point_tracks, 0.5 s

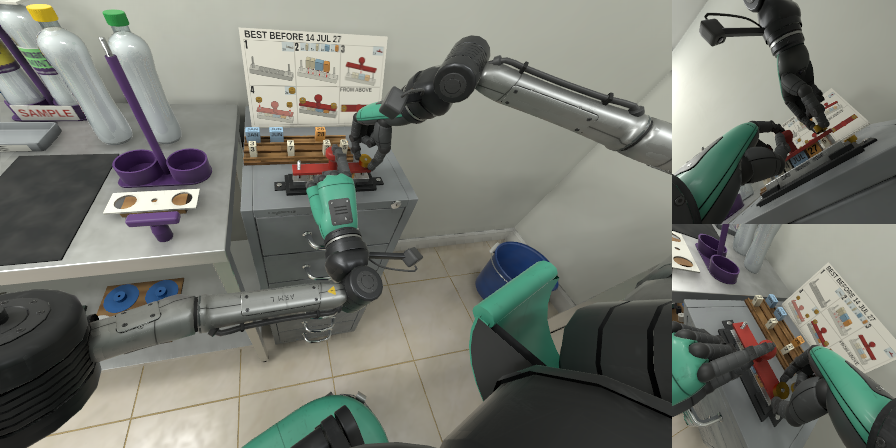R 58 -128 510, -10 63 77, -66 -62 43, 12, tips 15 28 124, 15 66 125, 7 44 69, -10 42 62, -22 41 56. L -12 -79 497, -26 -39 88, 4 91 41, 0, tips 32 -78 94, 29 -110 121, 6 -40 64, -10 -37 59, -22 -38 55. Base. Head -31 40. Camera 1224, 10 -64 -76
0: (378.2, 97.0, 0.418)
1: (370.1, 162.5, 0.503)
2: (358.6, 154.1, 0.517)
3: (0.015, 0.028, 0.124)
4: (0.015, 0.066, 0.125)
5: (0.007, 0.044, 0.069)
6: (-0.010, 0.042, 0.062)
7: (-0.022, 0.041, 0.056)
10: (348.1, 201.3, 0.391)
11: (329.1, 186.8, 0.502)
12: (328.6, 176.6, 0.493)
13: (0.032, -0.078, 0.094)
14: (0.029, -0.110, 0.121)
15: (0.006, -0.040, 0.064)
16: (-0.010, -0.037, 0.059)
17: (-0.022, -0.038, 0.055)
base: (0.000, 0.000, 0.000)
head: (-0.541, 0.698)

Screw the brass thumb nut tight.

0: (378.3, 96.9, 0.419)
1: (369.0, 161.4, 0.506)
2: (360.0, 154.8, 0.516)
3: (-0.003, 0.033, 0.124)
4: (0.031, 0.061, 0.125)
5: (0.007, 0.044, 0.068)
10: (347.1, 203.0, 0.397)
11: (328.3, 189.7, 0.508)
12: (327.8, 179.7, 0.500)
14: (0.026, -0.084, 0.126)
17: (-0.022, -0.037, 0.056)
head: (-0.540, 0.697)
